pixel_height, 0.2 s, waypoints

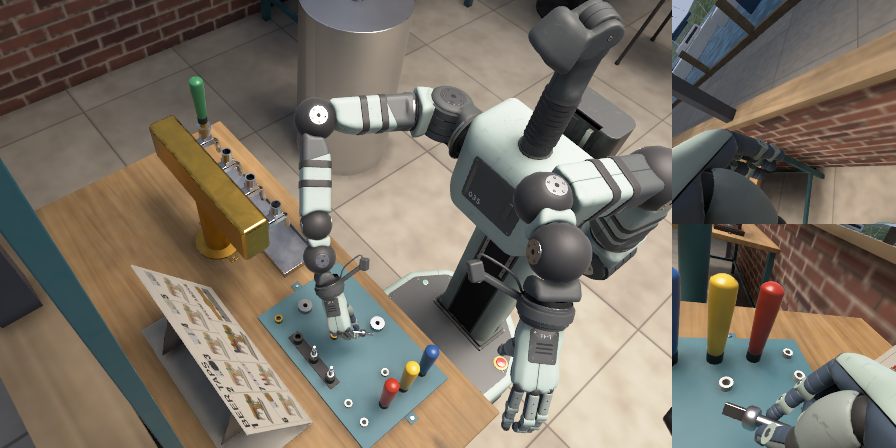R 122 1154 526, 49 87 -2, -6 1 -100, 0, tips 12 31 105, 14 48 106, 5 37 56, -8 35 50. L 271 695 246, -1 100 0, 8 0 100, 81, tips 13 10 103, 18 -89 104, 3 -89 105, -11 -90 102. Base. Camera 1237, 5 81 58, 100 -7 0

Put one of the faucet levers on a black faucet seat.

R350328090500493513500t502506498i501495498m500500501r500500501 L506385542 B500500500
